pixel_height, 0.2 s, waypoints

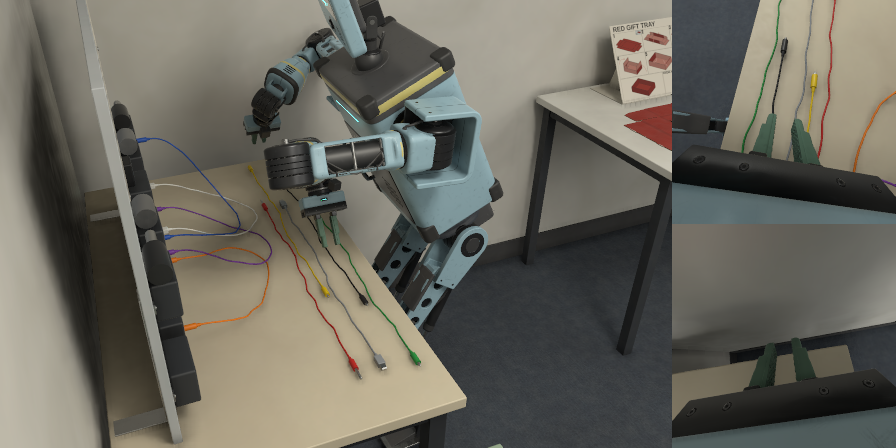R -283 933 2033, -23 82 52, 93 2 38, 22. L -39 934 1408, 19 82 -54, -95 0 -33, 23. Base. Camera 1007, -1 53 85, 100 3 0

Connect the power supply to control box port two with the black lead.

R259139069500502499500 L331241071500498499500 B500500500
